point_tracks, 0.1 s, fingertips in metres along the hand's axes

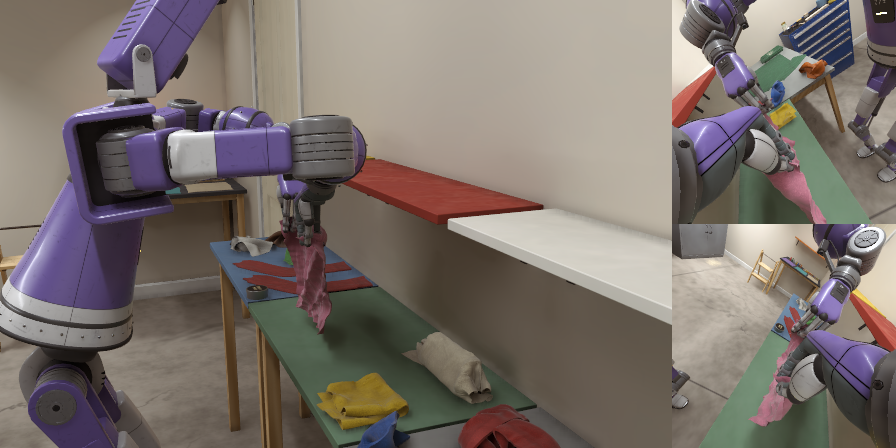R -64 34 1399, -3 98 21, -29 -21 94, 0, tips 14 40 123, 20 53 125, 4 54 124, -13 52 122. L -112 6 1543, -3 98 20, -32 -20 93, 0, tips 15 -38 126, 23 -50 126, 4 -49 126, -13 -48 122. Base. Camera 605, -2 -98 -22
0: (305.7, 183.5, 1.375)
1: (306.0, 240.2, 1.390)
2: (303.7, 238.0, 1.409)
3 thumb: (0.014, 0.040, 0.123)
4 index: (0.020, 0.053, 0.125)
5 middle: (0.004, 0.054, 0.124)
6 ring: (-0.013, 0.052, 0.122)
10: (288.0, 174.9, 1.519)
11: (286.4, 224.7, 1.552)
12: (288.6, 226.4, 1.534)
13 thumb: (0.015, -0.038, 0.126)
14 index: (0.023, -0.050, 0.126)
15 middle: (0.004, -0.049, 0.126)
16 ring: (-0.013, -0.048, 0.122)
base: (0.000, 0.000, 0.000)

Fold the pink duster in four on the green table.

0: (305.8, 183.5, 1.374)
1: (306.0, 240.3, 1.389)
2: (303.7, 238.1, 1.409)
3 thumb: (0.016, 0.048, 0.120)
4 index: (0.020, 0.048, 0.123)
5 middle: (0.004, 0.052, 0.124)
6 ring: (-0.012, 0.049, 0.121)
10: (288.4, 174.5, 1.519)
11: (286.5, 224.2, 1.553)
12: (288.6, 226.0, 1.534)
13 thumb: (0.016, -0.055, 0.120)
14 index: (0.020, -0.040, 0.122)
15 middle: (0.005, -0.044, 0.123)
16 ring: (-0.013, -0.047, 0.122)
